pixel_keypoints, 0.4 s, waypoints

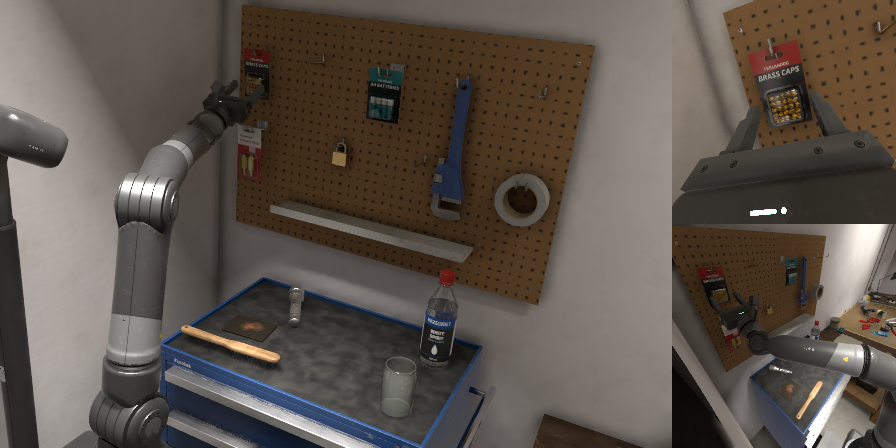R -233 -356 1682, 45 -66 60, 89 23 -40, 72. Camera 871, 8 -93 -36

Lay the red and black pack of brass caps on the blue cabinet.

R393329515404288513431295515
